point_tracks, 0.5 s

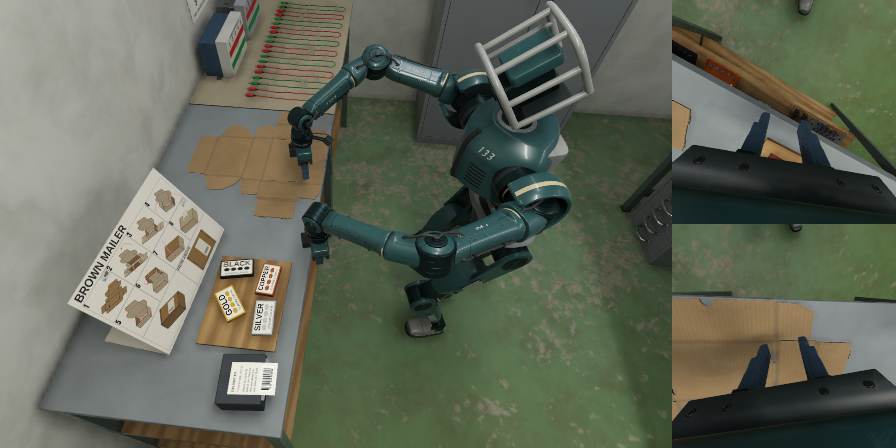R -106 -181 1394, 1 66 75, 17 74 -65, 40. L -52 87 1198, -2 50 87, 17 86 -49, 40. Base. Camera 1965, 0 -58 -81
0: (301.5, 141.9, 1.303)
1: (303.1, 164.4, 1.413)
2: (305.1, 176.0, 1.374)
10: (316.8, 233.0, 1.094)
11: (318.9, 261.7, 1.184)
12: (315.8, 243.6, 1.213)
base: (0.000, 0.000, 0.000)

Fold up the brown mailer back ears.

0: (301.3, 141.9, 1.304)
1: (303.0, 164.5, 1.414)
2: (305.0, 176.0, 1.375)
10: (316.6, 232.9, 1.095)
11: (318.8, 261.6, 1.184)
12: (315.7, 243.5, 1.214)
base: (0.102, -0.080, -0.127)
